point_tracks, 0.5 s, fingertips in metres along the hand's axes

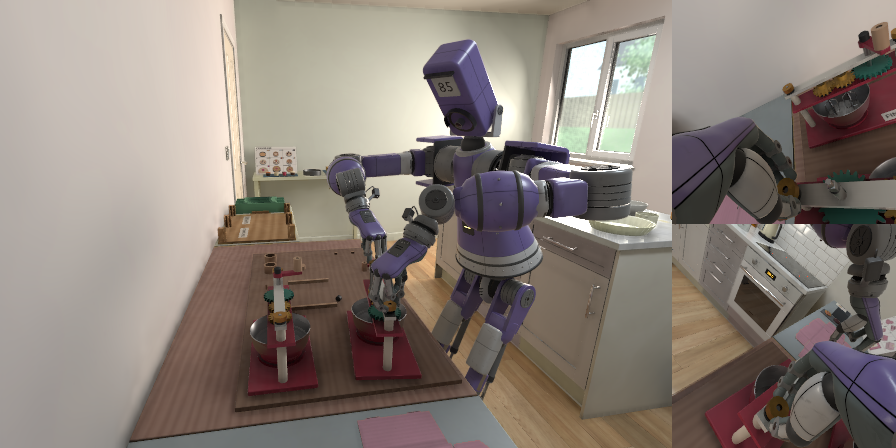R 98 98 968, 0 96 28, 43 26 -86, 18, tips 15 30 124, 24 64 125, 6 61 125, -10 43 56. L 106 161 748, 1 96 27, 87 -15 48, 18, tips 15 -26 125, 24 -57 125, 6 -60 125, -10 -43 56. Base. Camera 542, 0 -96 -28
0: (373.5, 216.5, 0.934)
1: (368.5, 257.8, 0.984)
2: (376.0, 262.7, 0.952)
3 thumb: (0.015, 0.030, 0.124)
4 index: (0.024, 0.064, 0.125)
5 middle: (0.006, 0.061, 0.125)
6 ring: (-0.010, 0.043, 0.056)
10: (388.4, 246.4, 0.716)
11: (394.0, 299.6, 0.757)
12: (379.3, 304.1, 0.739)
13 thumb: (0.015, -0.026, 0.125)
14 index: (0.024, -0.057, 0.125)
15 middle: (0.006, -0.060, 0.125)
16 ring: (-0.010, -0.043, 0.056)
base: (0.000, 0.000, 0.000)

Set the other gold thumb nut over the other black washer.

0: (374.2, 216.0, 0.937)
1: (374.4, 258.3, 0.981)
2: (371.5, 261.2, 0.961)
3 thumb: (0.017, 0.044, 0.120)
4 index: (0.022, 0.055, 0.122)
5 middle: (0.006, 0.055, 0.123)
10: (389.2, 245.9, 0.719)
11: (392.5, 301.9, 0.748)
12: (381.6, 300.4, 0.755)
13 thumb: (0.016, -0.044, 0.120)
14 index: (0.022, -0.050, 0.122)
15 middle: (0.006, -0.051, 0.121)
16 ring: (-0.010, -0.042, 0.056)
